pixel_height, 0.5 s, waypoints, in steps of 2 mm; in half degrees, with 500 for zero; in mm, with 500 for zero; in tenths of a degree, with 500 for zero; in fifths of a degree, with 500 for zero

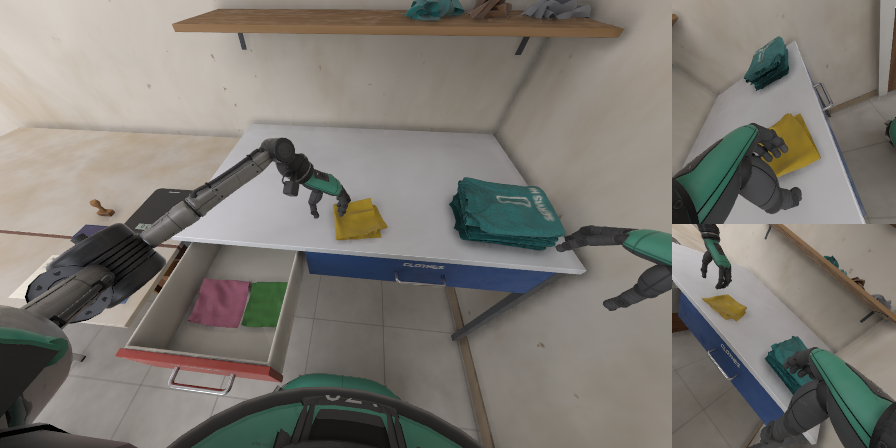R 430 349 184, -9 98 16, -23 -18 96, 88, tips 15 -5 125, 21 99 125, 4 98 125, -13 99 122, -28 99 105. L -23 457 429, -1 100 -2, -98 -2 -19, 53, tips 15 -13 125, 21 -81 126, 4 -81 125, -13 -81 122, -27 -83 109. Base. Head 6 46. Camera 1353, -1 76 65, 100 1 0

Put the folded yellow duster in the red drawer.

R588272502500500500499t500500500i500500500m500500500r500500500l500500500 L332208447500508501501t500500500i500500500m500500500r501500500l500501500
